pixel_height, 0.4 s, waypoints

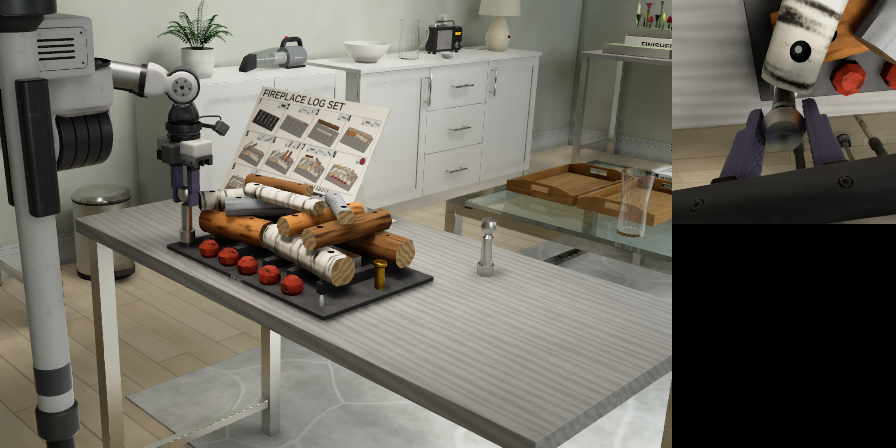R -287 452 1582, 0 100 0, 78 0 -63, 33. Base. Camera 565, 1 30 95, 100 -2 0

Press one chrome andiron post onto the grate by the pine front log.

R185202103500500500468
